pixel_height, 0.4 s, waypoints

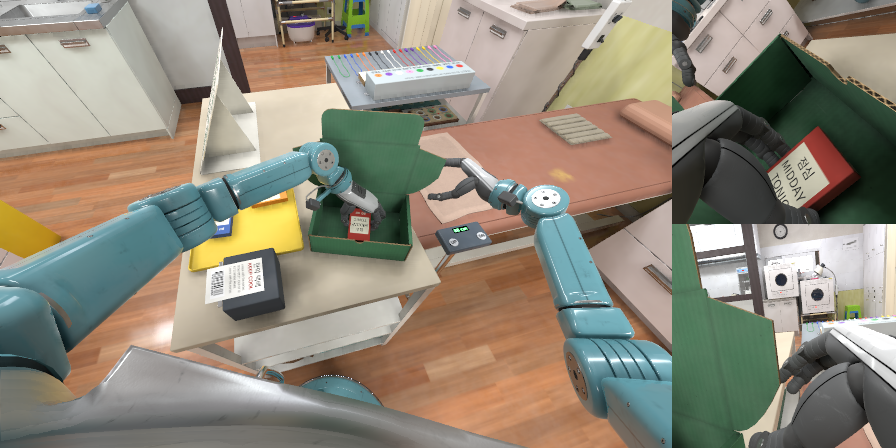R 237 435 439, -80 57 20, 3 -29 96, 53, tips 15 13 124, 21 81 125, 4 81 126. L 63 533 387, 0 100 0, -99 0 11, 54, tips 15 -13 124, 21 -81 125, 4 -82 125. Base. Head 12 54. Camera 554, 0 81 59, 100 0 0

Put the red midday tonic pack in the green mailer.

R431183119500500500499t500501500i500500500m500500500 L357213070500500500505t500503500i500497500m500497500 B500500500
